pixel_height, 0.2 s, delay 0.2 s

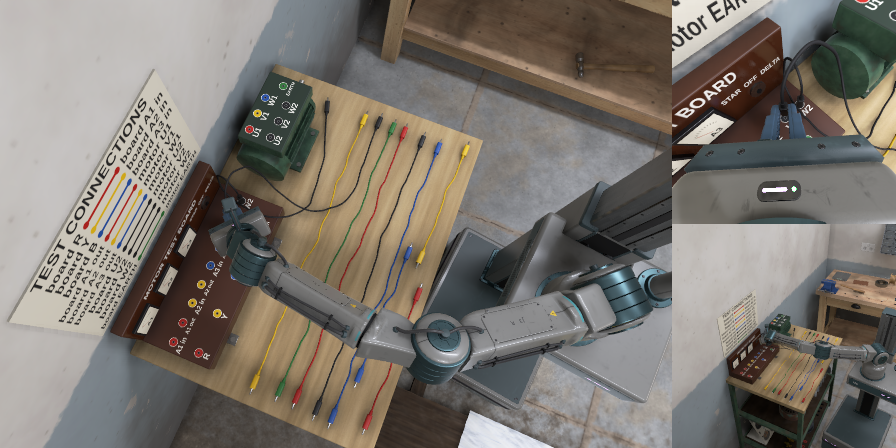R -206 1058 327, -33 69 64, 88 -1 47, 11. Base. Camera 1171, 2 96 27, 100 -2 0

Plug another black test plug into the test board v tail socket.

R232213098500499500495 B500500500
